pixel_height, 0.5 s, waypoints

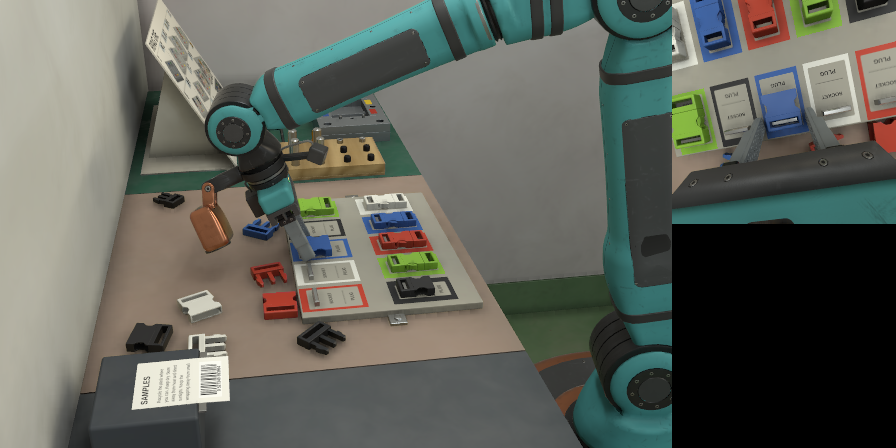R -54 586 1050, 39 92 5, 15 -1 -99, 57. Camera 614, 0 47 88, 100 1 0

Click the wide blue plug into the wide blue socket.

R302229049500504500499
